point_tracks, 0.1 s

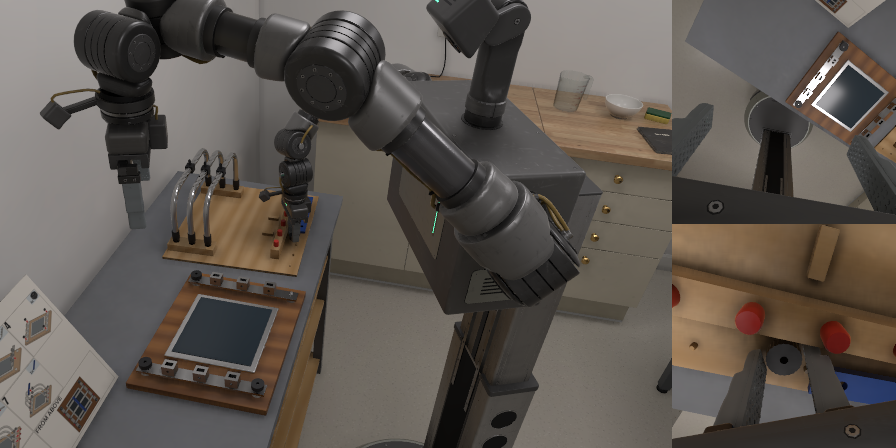R -123 29 1712, -7 81 58, -33 -57 75, 31. L -271 -41 818, -7 81 58, -21 -58 79, 110. Base. Camera 1054, 7 -81 -58
0: (293.8, 198.2, 1.642)
1: (295.0, 238.1, 1.692)
2: (290.1, 227.8, 1.731)
10: (127.1, 114.0, 0.748)
11: (141.2, 169.7, 0.869)
12: (136.0, 220.8, 0.766)
base: (0.000, 0.000, 0.000)

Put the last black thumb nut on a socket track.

0: (293.9, 198.5, 1.642)
1: (293.6, 235.1, 1.704)
2: (291.6, 231.0, 1.719)
10: (127.0, 114.1, 0.748)
11: (141.0, 169.8, 0.869)
12: (135.9, 221.0, 0.766)
